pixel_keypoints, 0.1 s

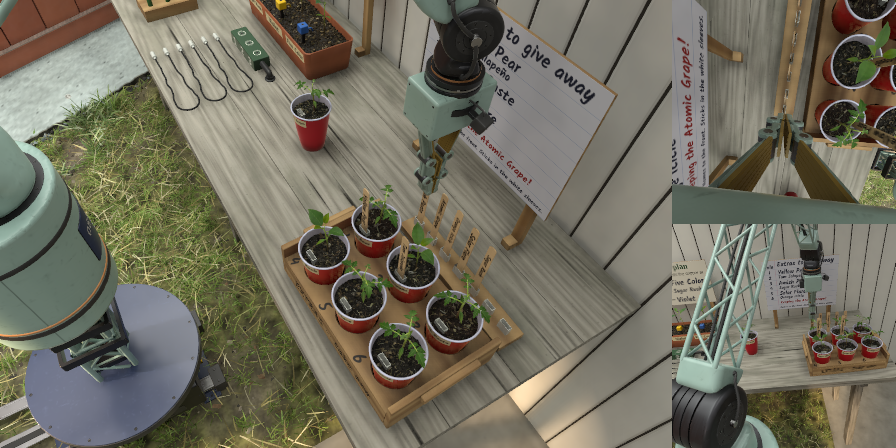R 180 -83 969, -1 60 80, -87 39 -30, 1. Base. Camera 1672, 1 -59 -80

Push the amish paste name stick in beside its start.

R602365497594431496588435498 B500500500
